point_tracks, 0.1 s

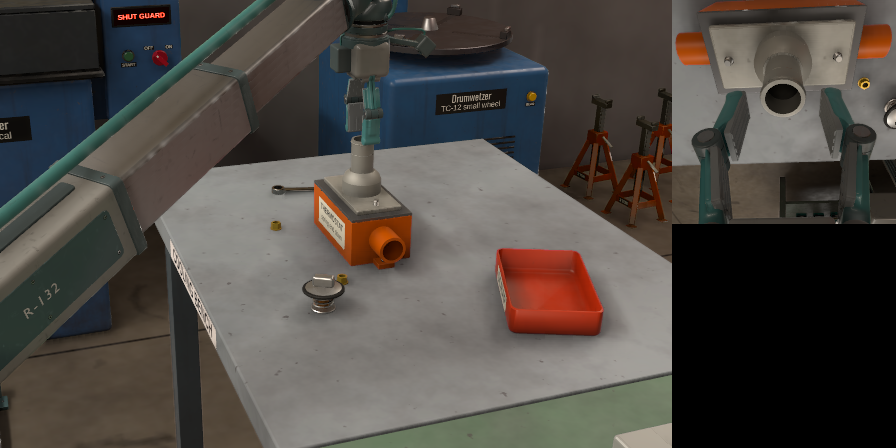R 39 -139 1457, -2 92 40, 34 38 -86, 53. Base. Camera 635, 2 -92 -40
0: (363.7, 47.4, 1.409)
1: (352.6, 121.0, 1.488)
2: (370.7, 135.7, 1.426)
base: (0.000, 0.000, 0.000)

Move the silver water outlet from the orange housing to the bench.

0: (363.4, 71.8, 1.425)
1: (352.4, 143.3, 1.504)
2: (370.4, 159.0, 1.441)
